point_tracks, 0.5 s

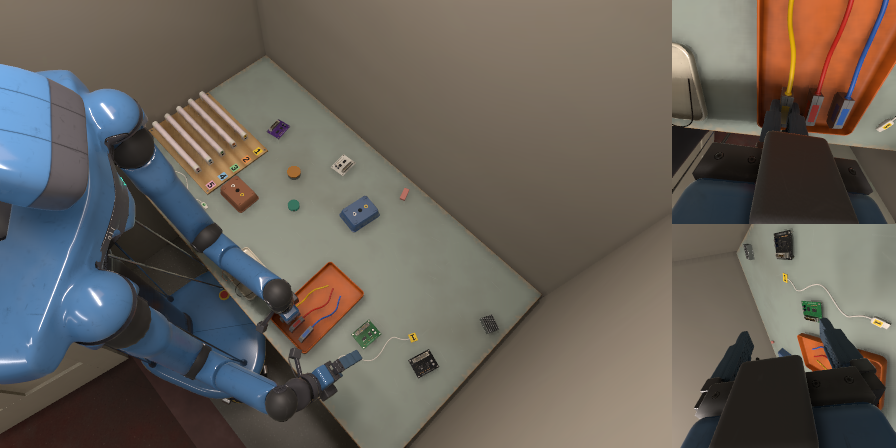R 27 376 1191, 68 -17 71, -48 63 61, 94. L -151 279 1384, 2 43 90, 67 66 -33, 13. Base. Camera 1416, 1 -43 -90
0: (312.7, 383.5, 1.106)
1: (355.9, 354.6, 1.156)
2: (334.9, 373.5, 1.226)
10: (281.4, 302.9, 1.276)
11: (289.6, 317.4, 1.379)
12: (282.9, 309.6, 1.390)
base: (0.000, 0.000, 0.000)

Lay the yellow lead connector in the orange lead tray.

0: (312.6, 383.6, 1.106)
1: (355.9, 354.6, 1.156)
2: (334.9, 373.6, 1.226)
10: (282.4, 304.3, 1.286)
11: (290.9, 319.7, 1.388)
12: (281.9, 309.3, 1.402)
base: (0.000, 0.000, -0.001)
